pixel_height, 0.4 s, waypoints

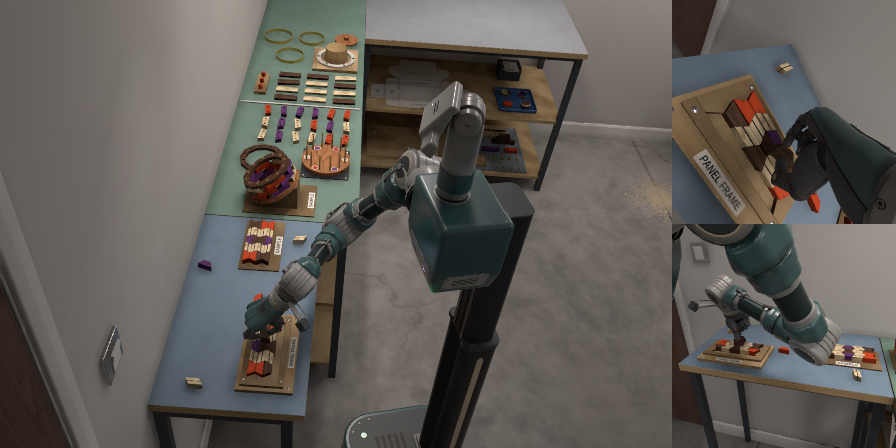R -112 1374 1082, 5 97 23, -94 12 -31, 7, tips 18 31 107, 18 61 108, 7 45 62, -10 42 56, -22 42 51. Base. Camera 1433, 4 67 74, 100 -5 0

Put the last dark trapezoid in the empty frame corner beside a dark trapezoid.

R274361047500532502493t500505497i501493497m500500500r500500501l500500500 B500500500
